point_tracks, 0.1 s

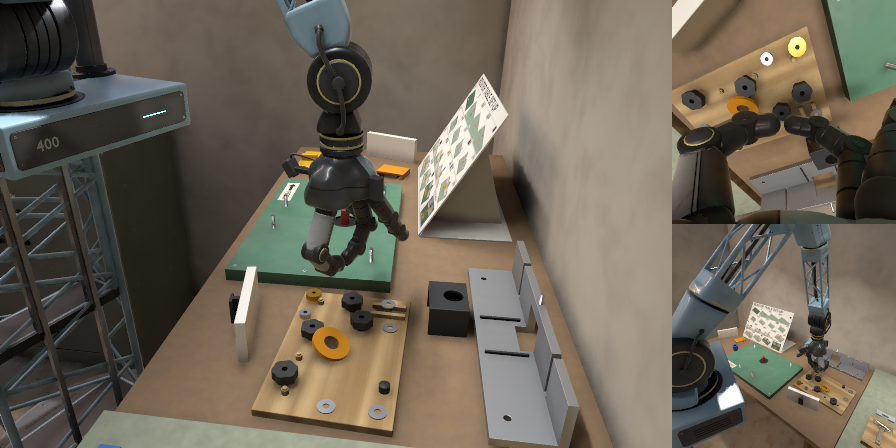R 11 60 803, 2 90 43, 60 -35 72, 3, tips 0 -16 158, 30 122 160, 0 10 160, -30 122 160. Base. Camera 518, -1 -90 -44
0: (341.2, 189.0, 0.751)
1: (337.5, 266.1, 0.795)
2: (346.6, 259.9, 0.812)
3: (0.000, -0.016, 0.158)
4: (0.030, 0.122, 0.160)
5: (0.000, 0.010, 0.160)
6: (-0.030, 0.122, 0.160)
base: (0.000, 0.000, 0.000)

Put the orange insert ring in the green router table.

0: (339.0, 186.6, 0.739)
1: (329.9, 267.4, 0.777)
2: (349.7, 256.7, 0.805)
3: (0.000, -0.026, 0.158)
4: (0.030, 0.126, 0.156)
5: (0.000, 0.024, 0.160)
6: (-0.030, 0.126, 0.156)
